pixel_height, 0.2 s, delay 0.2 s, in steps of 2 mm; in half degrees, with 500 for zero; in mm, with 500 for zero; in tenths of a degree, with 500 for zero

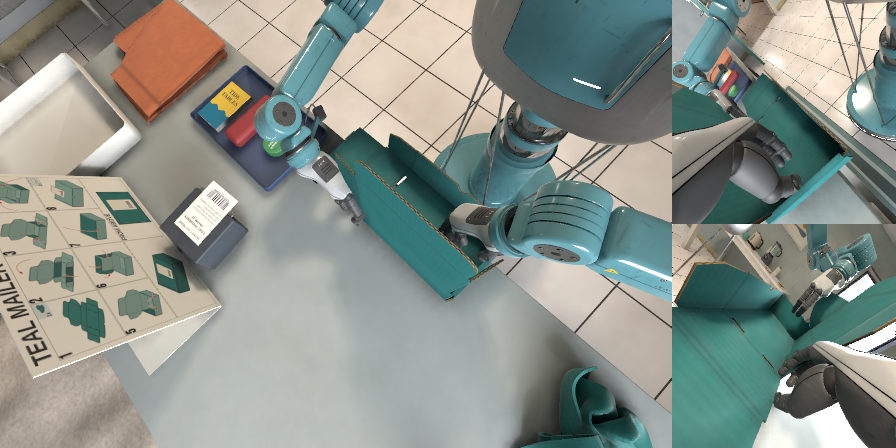R -76 648 241, 8 97 -24, 72 -22 -66, 24, tips 13 42 122, 24 85 125, 3 78 124. L 141 577 127, 11 95 -29, 68 -29 -68, 24, tips 17 -30 123, 21 -70 126, 4 -70 125. Base. Camera 1463, -15 94 30, 99 15 0

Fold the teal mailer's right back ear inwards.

R346206406501501502497t504499500i496490500m501501500 L460236445506504515493t498499501i500507500m500506500 B500500500
